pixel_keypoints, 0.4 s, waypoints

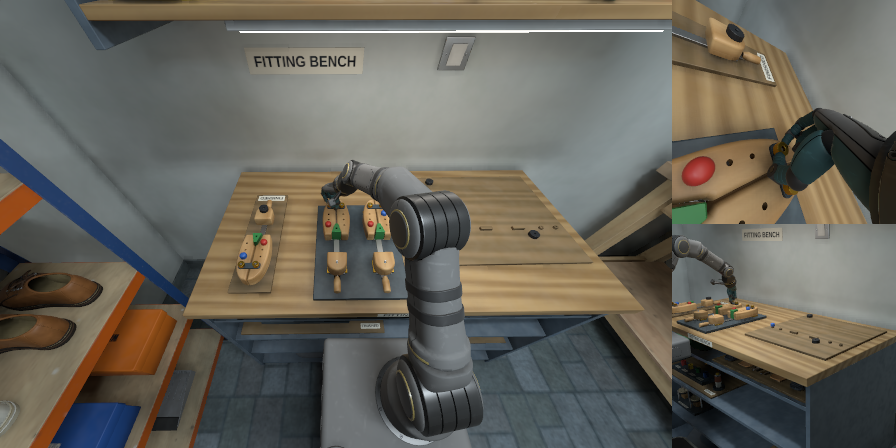R -19 -63 795, 0 66 75, -59 -61 53, 6, tips 14 26 90, 16 51 91, 6 37 58. Base. Head 0 49. Camera 623, 0 -65 -76

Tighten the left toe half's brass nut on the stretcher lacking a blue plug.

R493430500494474502494469498t501505498i500495498m500500497 B500500500
